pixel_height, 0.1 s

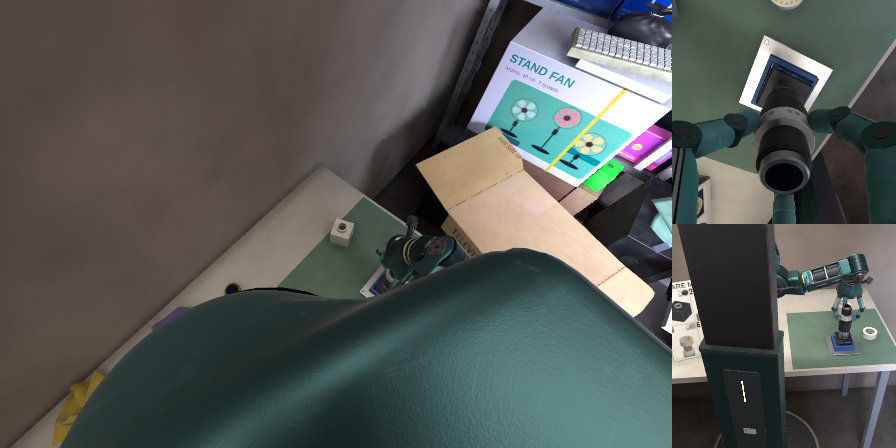R 154 758 254, 0 100 0, 70 0 -71, 45, tips 0 -31 152, 27 16 152, -27 15 152. Base. Camera 915, 0 89 46, 100 0 0

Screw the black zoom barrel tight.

R395272158500549500484t500514495i481489492m519489491
